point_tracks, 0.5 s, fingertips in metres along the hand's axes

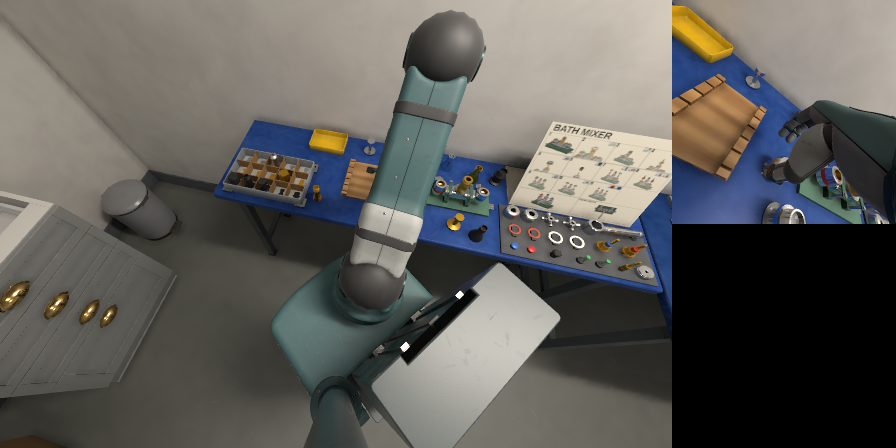R 201 -158 937, -1 46 89, 35 -83 44, 50, tips 15 15 124, 21 79 125, 4 79 125. Base. Head -38 62. Camera 856, 0 -47 -88
0: (399.3, 155.2, 0.830)
1: (389.2, 186.0, 0.921)
2: (394.1, 171.2, 0.952)
3 thumb: (0.015, 0.015, 0.124)
4 index: (0.021, 0.079, 0.125)
5 middle: (0.004, 0.079, 0.125)
base: (0.000, 0.000, 0.000)
head: (-0.663, 1.083)

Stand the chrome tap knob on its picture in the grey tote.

0: (411.4, 159.0, 0.841)
1: (400.0, 189.1, 0.932)
2: (405.8, 174.6, 0.962)
3 thumb: (0.015, 0.015, 0.125)
5 middle: (0.004, 0.080, 0.126)
head: (-0.665, 1.083)
